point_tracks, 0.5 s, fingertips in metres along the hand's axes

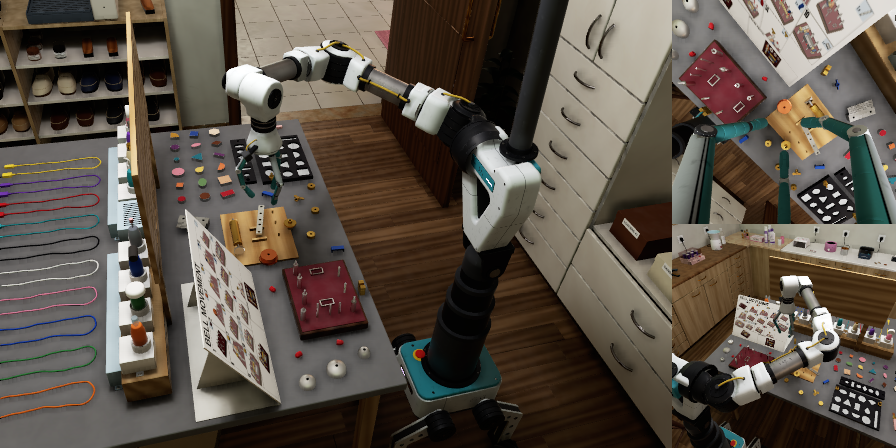R -180 -79 1535, -5 74 67, -58 -57 59, 58, tips 0 -35 200, 31 18 200, -30 18 200. Base. Camera 1228, 6 -74 -67
0: (264.0, 154.5, 1.454)
1: (273.3, 200.6, 1.512)
2: (258.0, 184.4, 1.558)
3 thumb: (0.000, -0.035, 0.200)
4 index: (0.031, 0.018, 0.200)
5 middle: (-0.030, 0.018, 0.200)
base: (0.000, 0.000, 0.000)

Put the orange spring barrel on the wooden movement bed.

0: (264.0, 173.1, 1.492)
1: (273.2, 217.2, 1.550)
2: (258.4, 201.1, 1.596)
3 thumb: (0.000, -0.035, 0.199)
5 middle: (-0.030, 0.017, 0.199)
